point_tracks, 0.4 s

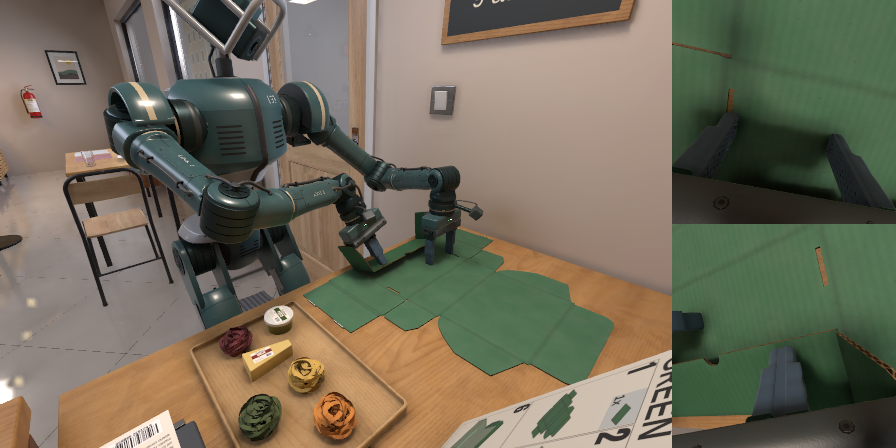R 114 90 794, 51 83 23, -71 55 -43, 0. L 282 83 851, 7 94 35, -77 27 -57, 80. Base. Camera 1235, -2 -92 -40
0: (356.9, 218.8, 0.766)
1: (382.7, 256.0, 0.798)
2: (377.5, 260.8, 0.790)
10: (441.0, 211.8, 0.809)
11: (427.6, 259.8, 0.822)
12: (449.1, 247.9, 0.880)
base: (0.000, 0.000, 0.000)

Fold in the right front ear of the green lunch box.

0: (357.5, 219.0, 0.765)
1: (383.3, 256.2, 0.797)
2: (378.0, 261.0, 0.789)
10: (439.9, 216.6, 0.816)
11: (425.4, 263.7, 0.832)
12: (447.2, 251.7, 0.888)
